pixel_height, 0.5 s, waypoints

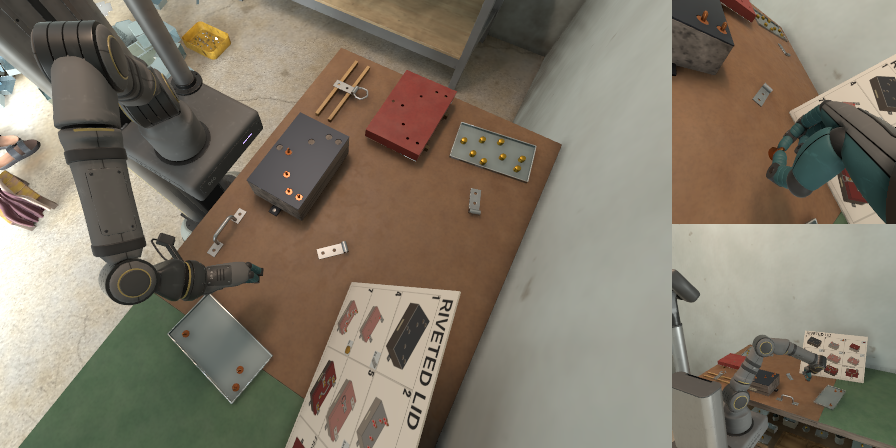R -180 620 116, 11 99 4, 98 -12 14, 0, tips 15 30 90, 16 45 92, 6 37 56. Base. Camera 702, -1 94 35, 100 1 0

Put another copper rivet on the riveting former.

R288181108501432501500t500502499i500497499m500500500
